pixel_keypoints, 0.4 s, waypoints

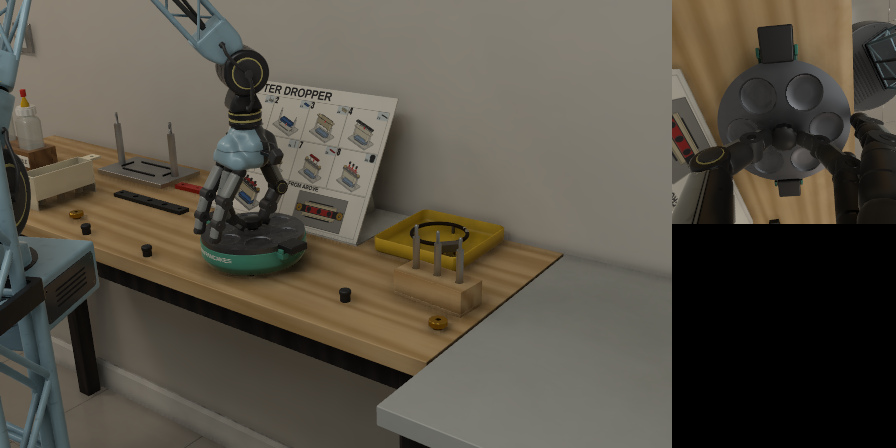R -158 -14 1567, 3 93 36, -80 24 -55, 27, tips 0 -26 175, 30 95 176, 0 24 177, -30 94 177. Camera 636, -3 -93 -36

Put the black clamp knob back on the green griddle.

R411396500427483501404493499t500499500i500500500m500501500r500500500
